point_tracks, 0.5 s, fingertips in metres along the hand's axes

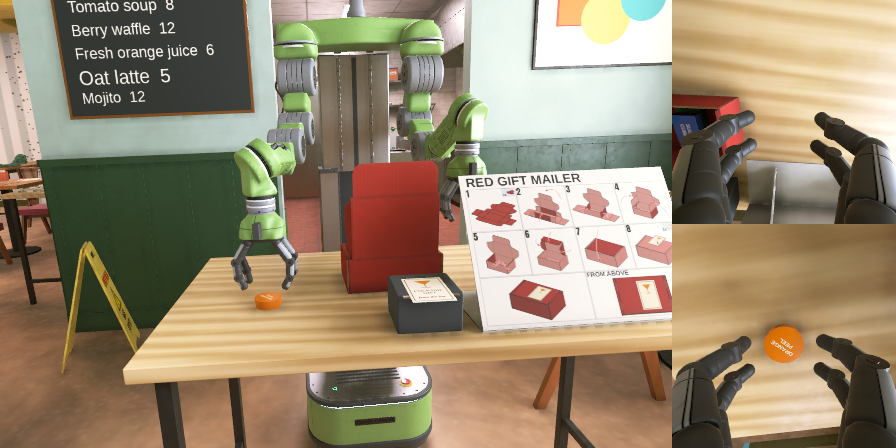R -148 121 922, 4 98 21, 100 -2 -10, 72, tips 18 -44 147, 18 44 147, -18 44 147, -18 -44 147. L 330 -25 1103, 3 98 21, 99 -5 9, 66, tips 18 42 147, 18 -41 147, -18 -41 147, -18 41 147. Base. Camera 368, -4 -98 -22
0: (261.6, 224.6, 0.896)
1: (244.8, 279.5, 0.926)
2: (287.1, 279.1, 0.917)
3 thumb: (0.018, -0.044, 0.147)
4 index: (0.018, 0.044, 0.147)
5 middle: (-0.018, 0.044, 0.147)
6 ring: (-0.018, -0.044, 0.147)
10: (465.3, 166.2, 1.078)
11: (480.0, 212.5, 1.107)
12: (447.5, 214.2, 1.099)
13 thumb: (0.018, 0.042, 0.147)
14 index: (0.018, -0.041, 0.147)
15 middle: (-0.018, -0.041, 0.147)
16 ring: (-0.018, 0.041, 0.147)
base: (0.000, 0.000, 0.000)

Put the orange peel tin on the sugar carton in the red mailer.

0: (262.0, 225.4, 0.897)
1: (245.1, 280.2, 0.927)
2: (287.7, 279.9, 0.918)
4 index: (0.018, 0.045, 0.147)
10: (465.3, 166.2, 1.078)
11: (480.1, 212.5, 1.107)
12: (447.4, 214.2, 1.098)
13 thumb: (0.018, 0.041, 0.147)
